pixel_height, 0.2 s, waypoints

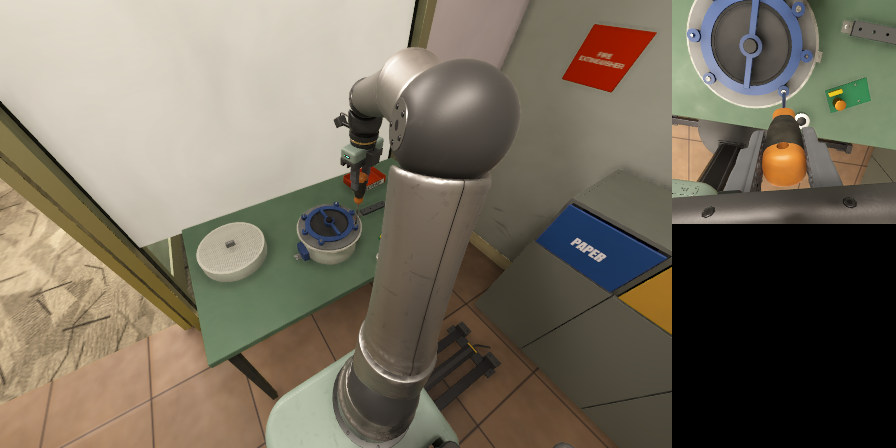R 66 423 555, 0 100 1, 71 0 71, 31. Base. Camera 723, 0 73 68, 100 0 0

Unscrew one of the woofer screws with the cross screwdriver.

R359181301500559500490
